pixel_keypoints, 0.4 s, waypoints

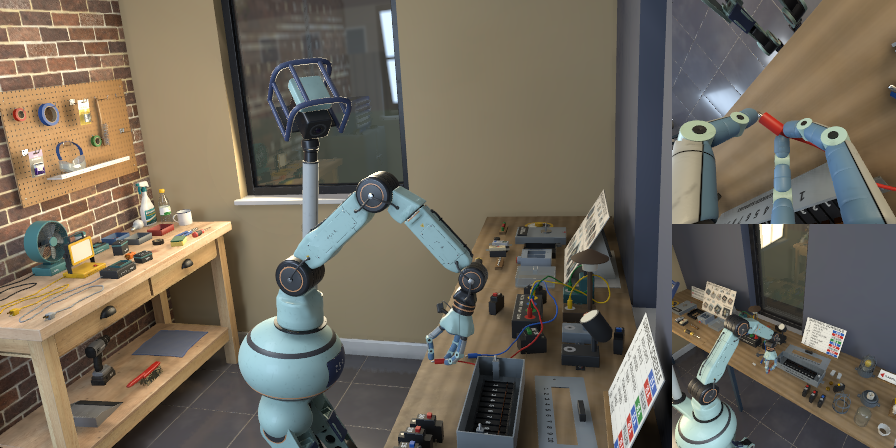R 309 378 1780, -25 93 26, 97 25 0, 24, tips 0 -41 146, 9 3 143, -9 3 144. Base. Camera 908, -10 -96 -26

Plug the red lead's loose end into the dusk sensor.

R621643500605699500612701500t500520500i491500496m509500496 B500500500
